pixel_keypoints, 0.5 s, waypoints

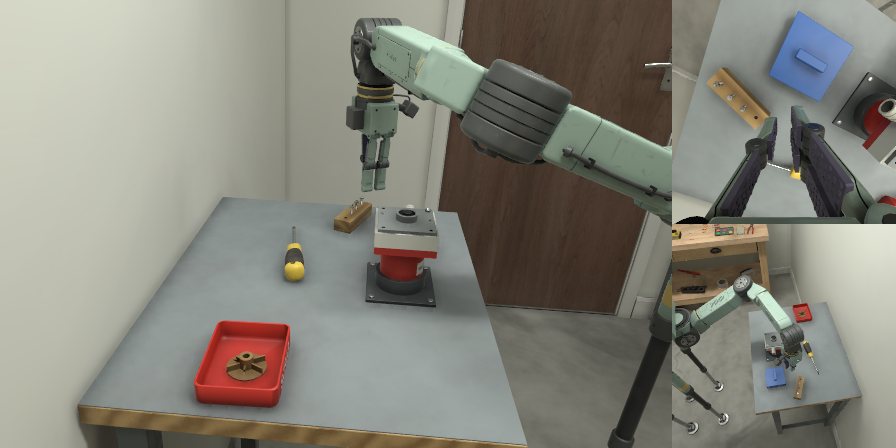R 63 -83 1000, -3 91 42, 39 40 -83, 15. Base. Camera 473, 4 -90 -43

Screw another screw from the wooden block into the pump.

R517361566506447556522452571 B500500500
